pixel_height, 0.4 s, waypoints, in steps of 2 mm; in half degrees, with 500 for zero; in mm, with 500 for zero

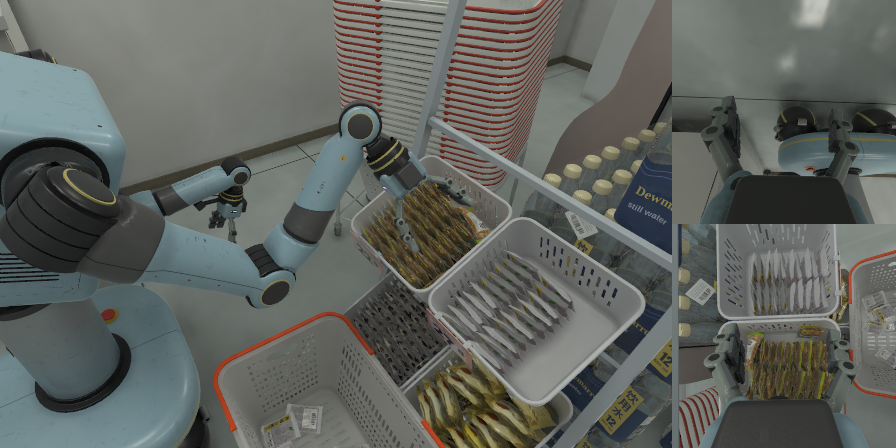R 184 499 570, 64 72 -28, -74 47 -47, 99. L -338 886 954, -28 95 -17, 53 0 -85, 104. Camera 1149, 0 65 76, 100 0 0

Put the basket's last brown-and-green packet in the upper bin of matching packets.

done
